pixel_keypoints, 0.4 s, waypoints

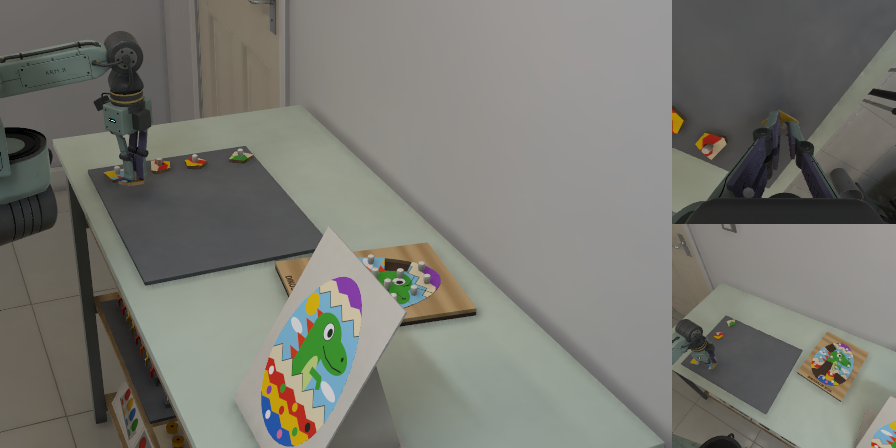R -410 -110 2044, -2 88 47, -58 38 -72, 9. Base. Camera 1766, 2 -88 -47

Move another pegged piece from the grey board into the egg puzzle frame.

R346357450352441450346447452 B500500500
